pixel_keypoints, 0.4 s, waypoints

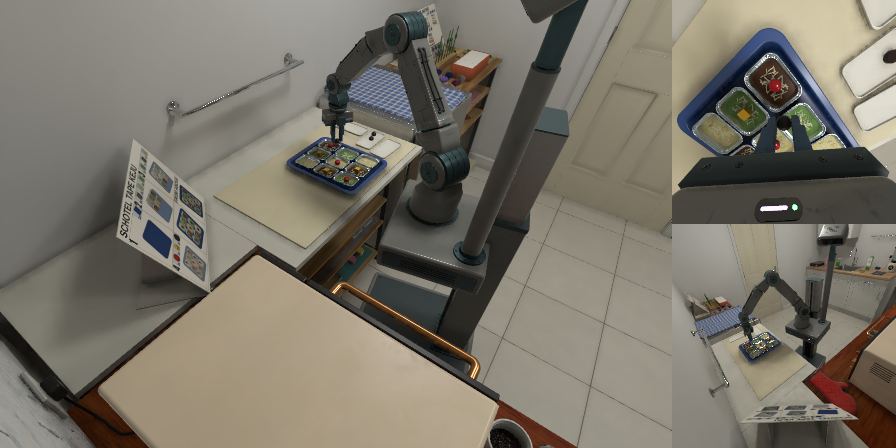R 4 -336 1488, -2 72 69, 94 -23 27, 20. Base. Camera 872, 3 -72 -69

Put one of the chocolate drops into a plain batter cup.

R477342466473385469481384467 B500500500
